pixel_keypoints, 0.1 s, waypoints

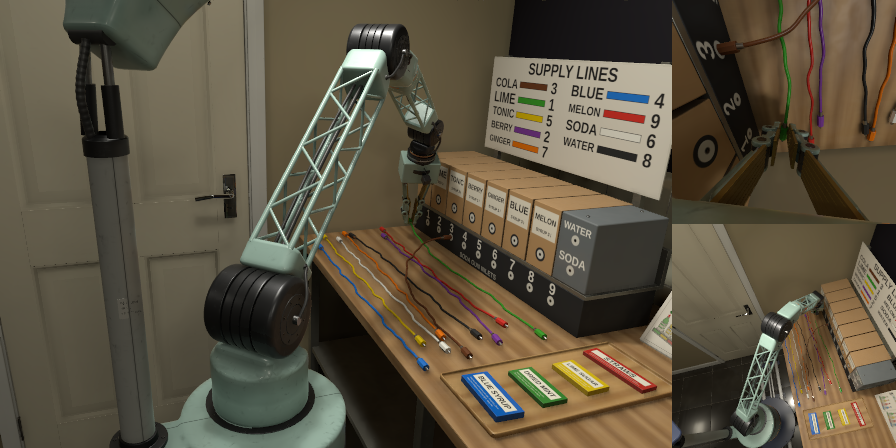R 257 -26 1847, -5 78 63, -100 -1 -7, 15. Base. Camera 638, 2 -95 -32

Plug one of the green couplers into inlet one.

R571442499573485497567484500 B500500500
